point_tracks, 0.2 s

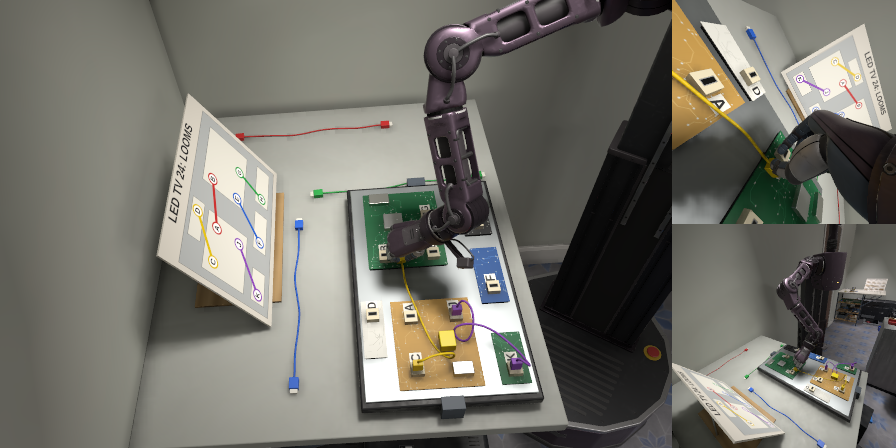R 132 68 1165, 3 36 93, -99 13 -2, 2, tips 13 29 103, 13 50 104, 6 37 61, -8 34 55, -18 33 49. Base. Camera 1040, -6 -62 -78
0: (406.8, 236.6, 1.053)
1: (407.1, 256.4, 1.166)
2: (396.2, 257.8, 1.165)
3: (0.013, 0.029, 0.103)
4: (0.013, 0.050, 0.104)
5: (0.006, 0.037, 0.061)
6: (-0.008, 0.034, 0.055)
7: (-0.018, 0.033, 0.049)
base: (0.000, 0.000, 0.000)

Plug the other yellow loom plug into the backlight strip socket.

0: (406.7, 240.9, 1.067)
1: (408.2, 261.0, 1.179)
2: (394.5, 262.9, 1.178)
3: (0.012, 0.025, 0.104)
4: (0.012, 0.055, 0.105)
5: (0.006, 0.036, 0.063)
6: (-0.008, 0.034, 0.056)
7: (-0.018, 0.033, 0.050)
